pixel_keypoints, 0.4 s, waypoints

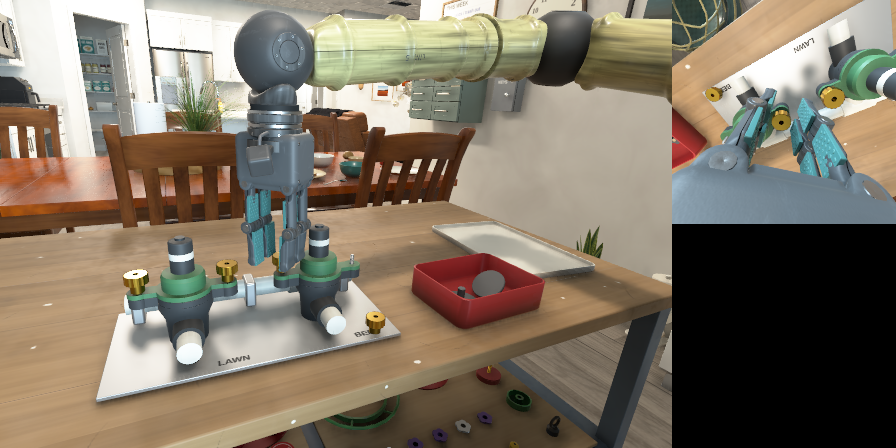R -76 32 489, -3 95 31, -93 -14 33, 31. Camera 1105, 4 -95 -31

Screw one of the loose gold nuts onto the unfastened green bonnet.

R448399503467533542431542461
